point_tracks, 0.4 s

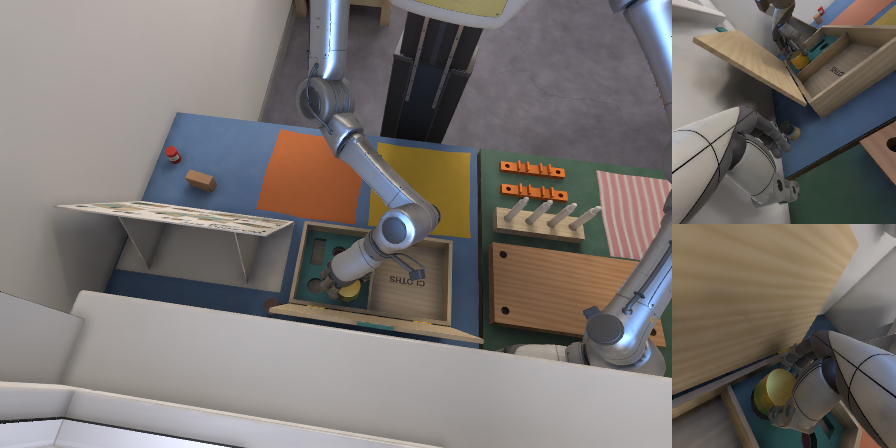R 29 138 870, -1 41 91, -93 33 -16, 48, tips 14 20 134, 25 84 135, 6 84 136, -11 77 131. L 353 297 800, -9 50 86, 100 6 7, 42, tips 14 -22 134, 25 -79 136, 6 -80 135, -11 -81 131. Base. Camera 926, 1 -42 -91
0: (350.3, 267.7, 0.761)
1: (361.6, 278.6, 0.876)
2: (334.0, 289.4, 0.865)
3: (0.014, 0.020, 0.134)
4: (0.025, 0.084, 0.135)
5: (0.006, 0.084, 0.136)
6: (-0.011, 0.077, 0.131)
10: (535.0, 353.1, 0.697)
11: (518.4, 365.7, 0.802)
12: (489.8, 364.6, 0.798)
13: (0.014, -0.022, 0.134)
14: (0.025, -0.079, 0.136)
15: (0.006, -0.080, 0.135)
16: (-0.011, -0.081, 0.131)
base: (0.000, 0.000, 0.000)

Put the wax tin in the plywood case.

0: (349.6, 267.8, 0.762)
1: (358.0, 279.8, 0.875)
2: (336.6, 288.2, 0.867)
3: (0.016, 0.054, 0.124)
4: (0.023, 0.062, 0.130)
5: (0.007, 0.070, 0.132)
10: (534.9, 353.1, 0.697)
11: (518.4, 365.8, 0.802)
12: (489.6, 364.7, 0.798)
13: (0.014, -0.021, 0.134)
